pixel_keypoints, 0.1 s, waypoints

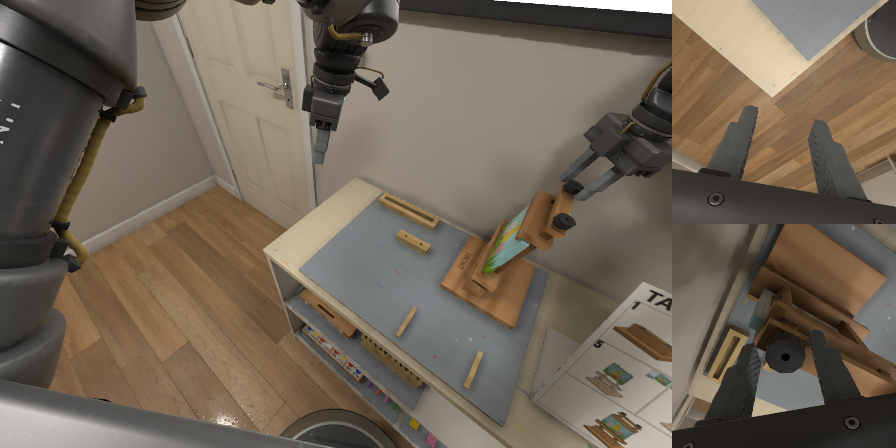R 474 -76 502, -14 60 79, 5 80 -59, 41. L -30 -149 517, -19 68 71, -11 70 -70, 43. Camera 1381, 0 -68 -73

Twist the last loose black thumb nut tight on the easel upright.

R804361500726427492749456507 L495297500
